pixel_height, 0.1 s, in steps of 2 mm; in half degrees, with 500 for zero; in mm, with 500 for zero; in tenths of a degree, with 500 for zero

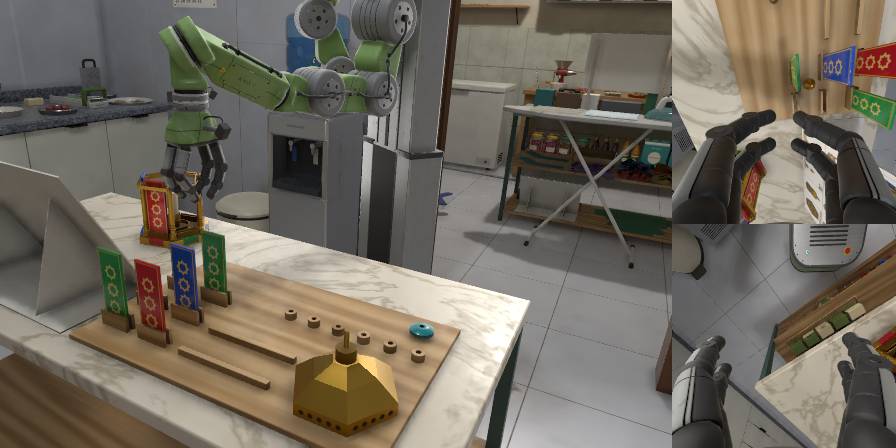R -431 314 1535, 0 100 0, 43 0 -90, 126, tips 18 -74 147, 18 74 147, -18 74 147, -18 -74 147. L -247 285 903, -1 100 1, -60 0 -80, 18, tips 18 17 146, 18 -17 146, -18 -17 146, -18 17 146. Base. Camera 1315, 1 35 94, 100 -3 0

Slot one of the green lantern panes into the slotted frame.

R188136500500500500500 L206201511499489500499t500500500i500500500m500500500r500499500 B500500500
